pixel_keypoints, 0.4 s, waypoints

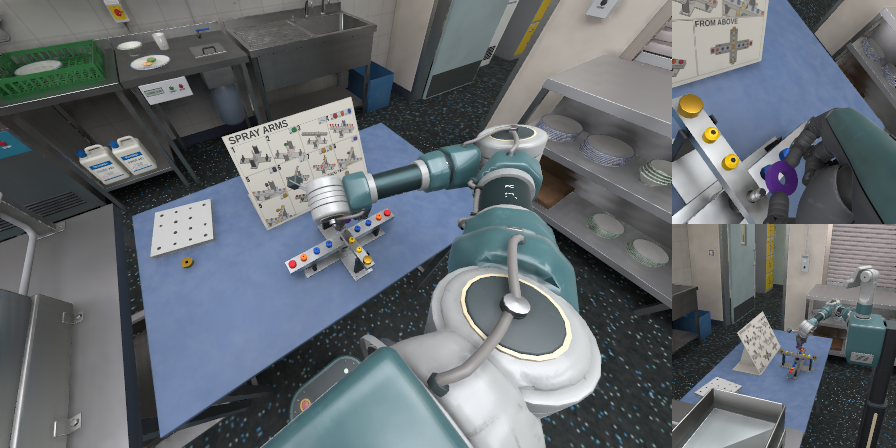R 32 -9 625, 0 58 82, 57 -67 47, 14, tips 17 26 106, 17 65 108, 6 45 64, -10 42 57, -21 41 52. Base. Head -35 54. Camera 647, 0 -58 -81

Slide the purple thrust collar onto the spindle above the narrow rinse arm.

R509451494506500499509493489t500502499i501496498m500500500r500499500l500500500 B500500500
